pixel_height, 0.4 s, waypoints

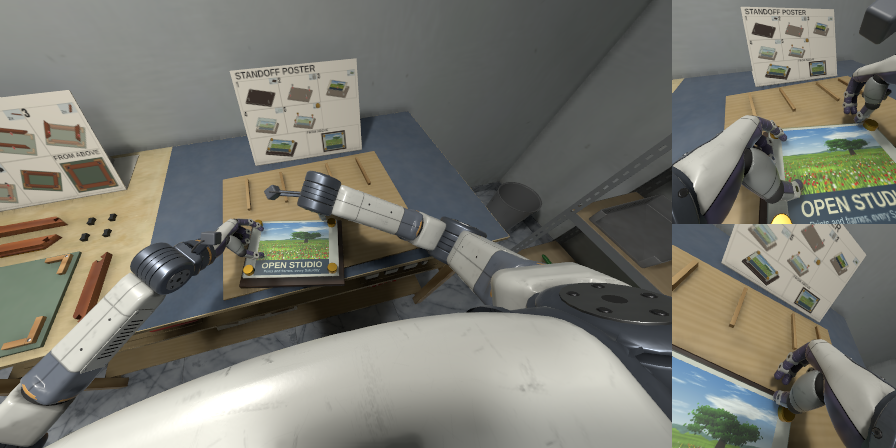R -39 516 391, 0 100 0, 7 0 100, 13, tips 11 30 125, 24 58 126, 6 58 126, -10 40 66, -21 39 59. L -206 520 292, 57 80 15, 22 3 -97, 38, tips 17 -9 124, 21 -88 126, 5 -36 72, -9 -34 63, -20 -35 59. Base. Head -15 56. Camera 585, 0 83 56, 100 0 0

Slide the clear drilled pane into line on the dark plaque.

R321210069500499500495t504505499i500500500m500500500r500500500l500500500 L257241063501500501499t501500500i500500500m500500500r500501501l501500500 B500501500
